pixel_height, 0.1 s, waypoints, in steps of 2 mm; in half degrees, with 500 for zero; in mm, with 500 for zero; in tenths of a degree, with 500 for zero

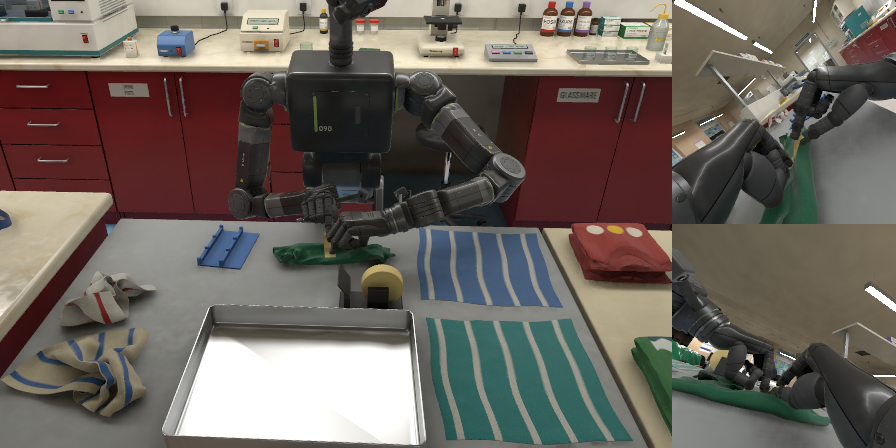R -20 675 1115, 8 34 -94, -20 -91 -35, 0, tips 14 41 125, 17 53 126, 6 45 63, -10 43 56, -22 42 51. L -6 697 1070, -57 82 -7, 81 57 10, 0, tips 21 -44 80, 17 -47 124, 6 -44 74, -10 -40 66, -22 -39 59. Base. Camera 1520, 0 51 86, 100 0 0

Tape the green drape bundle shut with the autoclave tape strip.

R328231422501500499501t502516494i502485494m500500500r500500500l501499500 L334250410500500500500t500499501i500500500m500500500r500500501l500500500 B500500500
